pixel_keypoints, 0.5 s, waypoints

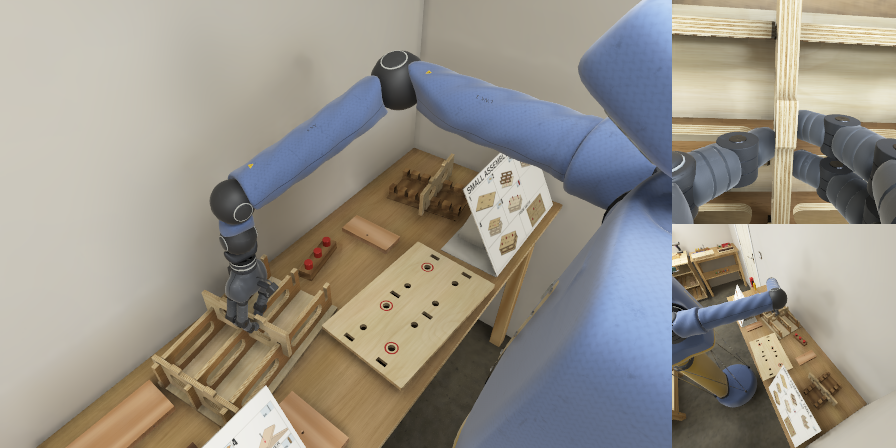R -203 231 1159, 1 78 63, -54 53 -65, 6, tips 0 -15 176, 15 13 177, -15 14 177. Base. Camera 1083, -5 -74 -67

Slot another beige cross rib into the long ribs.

R413598514422643511417650516t500525488i500480491m500481491 B500500500
